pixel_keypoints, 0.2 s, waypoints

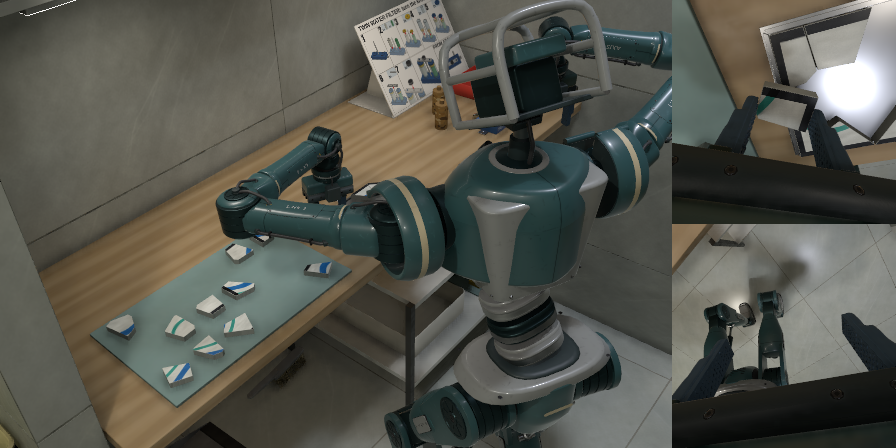R 460 -218 1550, 6 80 59, 93 -26 27, 110. L -14 -12 1665, 5 81 59, 93 -25 26, 51. Base. Camera 1033, -6 -80 -59

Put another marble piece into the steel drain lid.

R711277500 L513413516529475511502479520 B500500500
